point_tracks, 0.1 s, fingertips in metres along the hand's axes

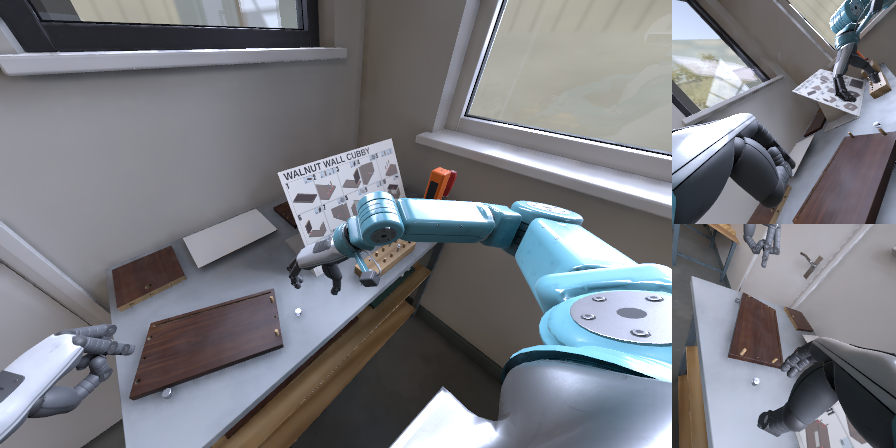R -43 135 489, -4 78 62, -98 -17 14, 66, tips 15 7 124, 21 87 125, 5 88 125. L -319 192 336, 10 28 95, -14 95 -27, 0, tips 21 -44 80, 17 -48 125, 6 -43 74. Base. Head -35 39. Camera 1299, 0 -77 -63
0: (314.4, 245.4, 0.415)
1: (334.4, 289.1, 0.483)
2: (296.5, 280.9, 0.496)
3 thumb: (0.015, 0.007, 0.124)
4 index: (0.021, 0.087, 0.125)
5 middle: (0.005, 0.088, 0.125)
10: (1.0, 382.2, 0.222)
11: (120.0, 358.1, 0.334)
12: (125.3, 343.3, 0.339)
13 thumb: (0.021, -0.044, 0.080)
14 index: (0.017, -0.048, 0.125)
15 middle: (0.006, -0.043, 0.074)
base: (0.000, 0.000, 0.000)
head: (-0.613, 0.684)

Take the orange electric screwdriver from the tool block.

0: (334.5, 226.3, 0.431)
1: (349.5, 271.6, 0.498)
2: (316.4, 263.1, 0.514)
3 thumb: (0.015, 0.016, 0.124)
4 index: (0.021, 0.083, 0.125)
5 middle: (0.005, 0.087, 0.125)
10: (1.1, 382.2, 0.222)
11: (120.0, 358.1, 0.334)
12: (125.3, 343.4, 0.339)
13 thumb: (0.022, -0.044, 0.081)
15 middle: (0.006, -0.043, 0.075)
